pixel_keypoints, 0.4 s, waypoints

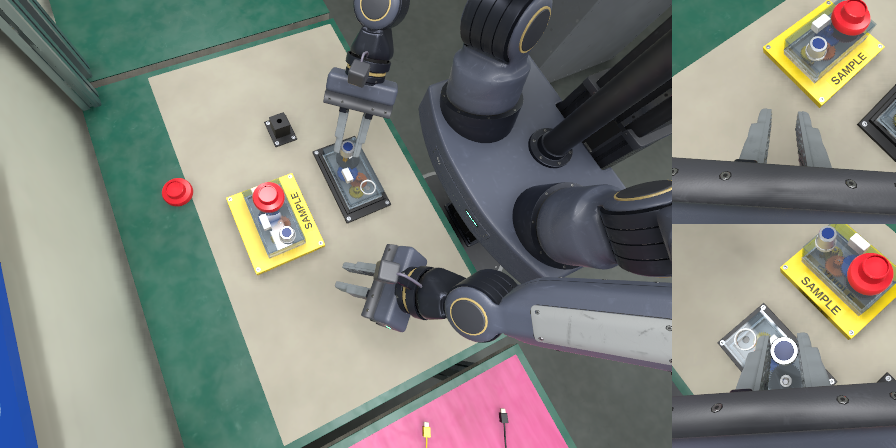R 21 -138 626, -20 78 59, -97 -24 -1, 24. L 19 87 568, -68 -3 74, 37 -88 31, 23. Camera 687, 7 -30 -95

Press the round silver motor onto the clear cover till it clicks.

R546329532541425530530424528 L572596500
